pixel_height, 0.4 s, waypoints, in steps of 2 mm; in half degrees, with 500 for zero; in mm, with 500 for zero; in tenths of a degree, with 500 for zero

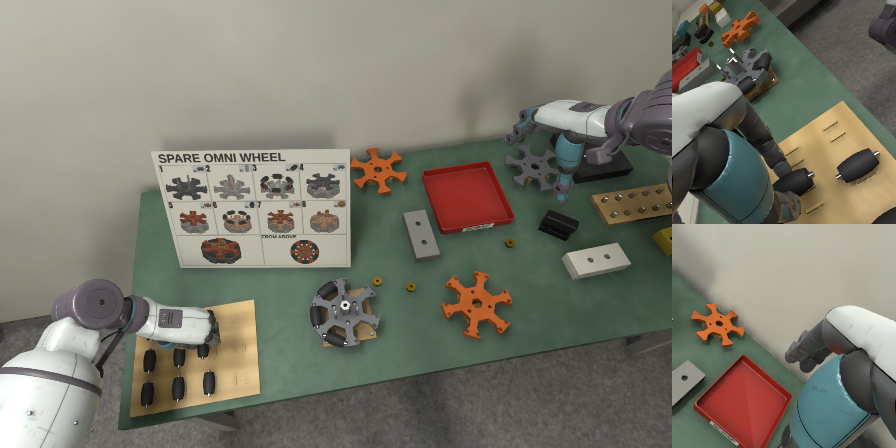R 346 583 464, 0 100 0, -36 0 93, 119, tips 21 -14 152, 30 130 154, 6 130 155. L -303 838 215, -1 100 2, -99 -1 -13, 7, tips 21 -37 153, 24 -75 155, 9 -55 81. Base. Camera 1687, -3 86 51, 100 3 0

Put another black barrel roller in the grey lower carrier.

R536163552500500500500 L226330460509524504493t501488497i502512496m500499498 B500500500
